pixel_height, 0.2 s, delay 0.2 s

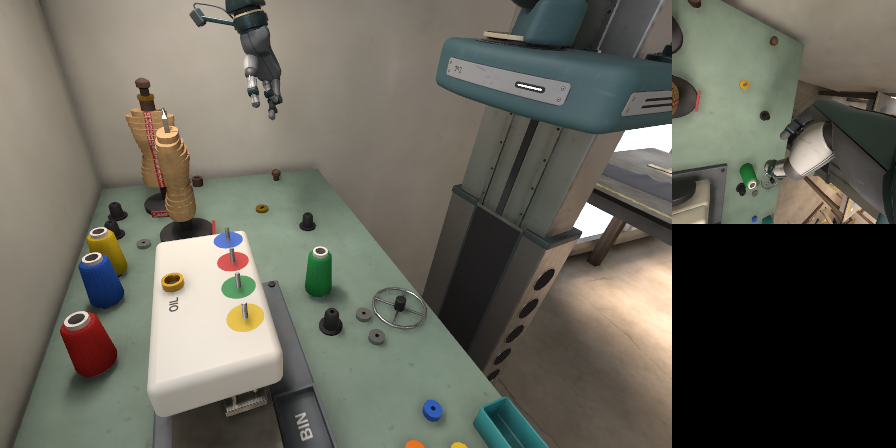R -130 183 694, 11 75 -66, 41 57 71, 25, tips 15 19 124, 15 75 126, 6 44 74. Base. Camera 478, 4 54 84, 100 -7 0

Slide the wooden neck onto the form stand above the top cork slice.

R262107293500500500499t500501500i500500500m500500500 B520499450
